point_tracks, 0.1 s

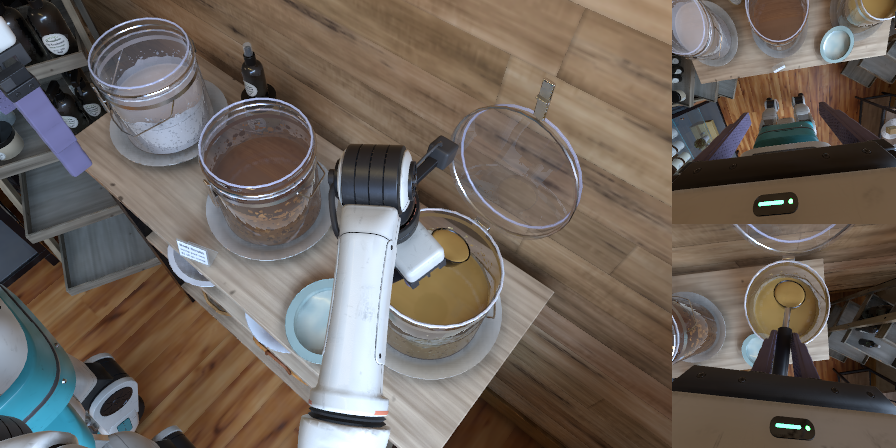R 92 57 711, 22 38 90, 56 71 -43, 26. L -325 -104 583, 4 51 86, 75 55 -36, 128. Camera 886, -4 -51 -86
0: (393.0, 233.1, 0.603)
1: (393.2, 252.6, 0.721)
2: (414.3, 278.3, 0.701)
10: (-30.1, 41.0, 0.480)
11: (78.0, 162.9, 0.556)
12: (3.7, 97.3, 0.610)

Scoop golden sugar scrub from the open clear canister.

0: (377.4, 240.4, 0.575)
1: (383.6, 262.7, 0.689)
2: (394.1, 273.7, 0.682)
10: (-30.3, 41.1, 0.480)
11: (78.0, 163.0, 0.556)
12: (3.7, 97.3, 0.610)
